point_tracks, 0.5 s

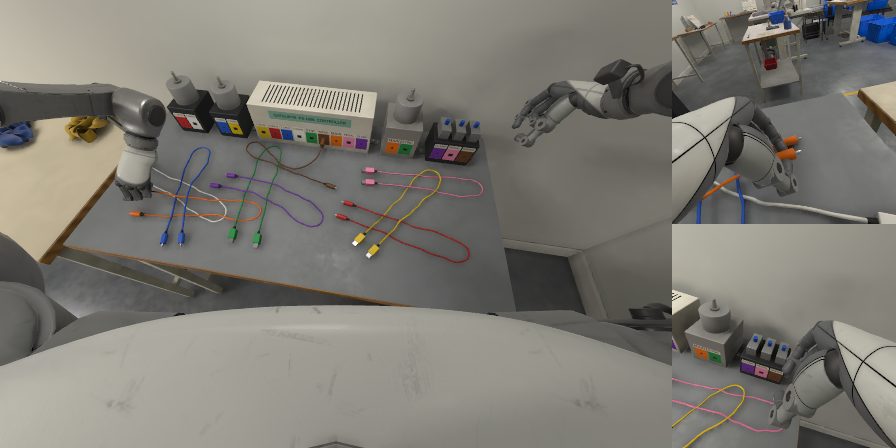R 393 -200 489, -33 36 87, 26 -85 45, 13, tips 16 30 122, 18 71 124, 7 47 80, -11 43 72. L -562 -92 644, -41 42 81, 1 -89 46, 2, tips 18 -38 121, 19 -64 123, 7 -47 76, -11 -44 68. Base. Head 0 62. Camera 1391, 0 -47 -88
0: (587.0, 81.2, 0.384)
1: (515.9, 136.7, 0.482)
2: (514.3, 126.6, 0.497)
3: (0.016, 0.030, 0.122)
4: (0.018, 0.071, 0.124)
5: (0.007, 0.047, 0.080)
6: (-0.011, 0.043, 0.072)
10: (124.8, 164.5, 0.546)
11: (141.0, 187.9, 0.649)
12: (137.9, 194.0, 0.639)
13: (0.018, -0.038, 0.121)
14: (0.019, -0.064, 0.123)
15: (0.007, -0.047, 0.076)
16: (-0.011, -0.044, 0.068)
base: (0.000, 0.000, 0.000)
head: (-0.001, 1.081)

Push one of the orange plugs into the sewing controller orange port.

0: (586.7, 81.2, 0.385)
1: (515.7, 136.6, 0.482)
2: (514.1, 126.6, 0.497)
3: (0.016, 0.029, 0.122)
5: (0.007, 0.047, 0.081)
6: (-0.010, 0.043, 0.072)
10: (118.4, 159.0, 0.531)
11: (135.9, 184.1, 0.632)
12: (132.9, 189.9, 0.623)
13: (0.018, -0.042, 0.120)
14: (0.020, -0.059, 0.121)
15: (0.007, -0.047, 0.070)
16: (-0.011, -0.045, 0.062)
base: (0.000, 0.000, 0.001)
